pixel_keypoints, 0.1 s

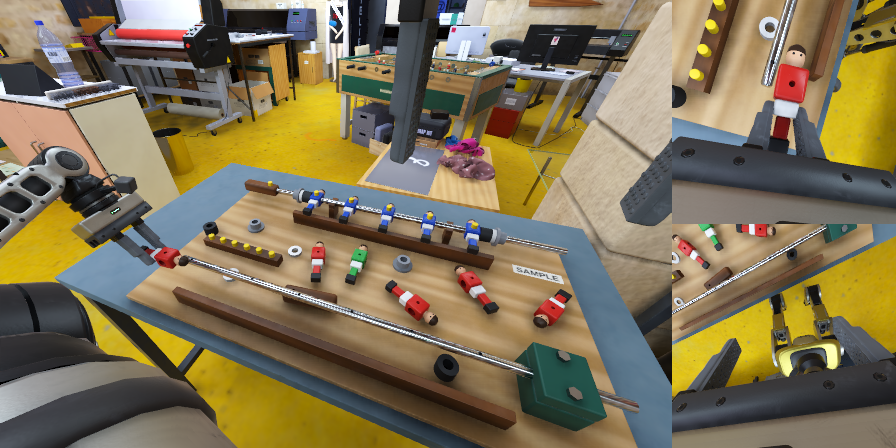R 96 -34 145, 0 78 63, 84 34 -42, 110. L -379 62 540, 48 76 44, -27 61 -75, 25. Base. Head 33 39. Camera 482, 0 -78 -63

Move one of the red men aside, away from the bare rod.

R852051501 L284457512329529531336519497 B500500500 E500499
